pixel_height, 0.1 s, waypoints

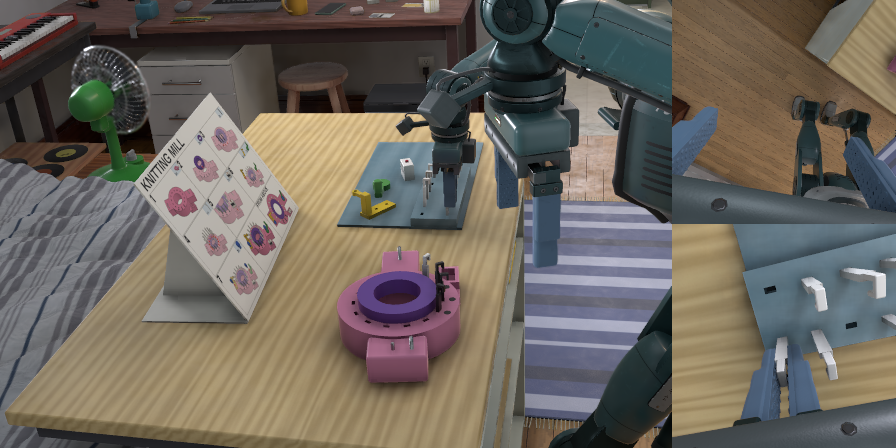R 136 745 1497, -3 100 1, 24 0 97, 8. L 138 413 766, 0 100 0, -11 0 99, 110. Base. Camera 800, -5 46 89, 100 10 0

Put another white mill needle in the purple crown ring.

R449194062500500500497 L523221387 B500500500
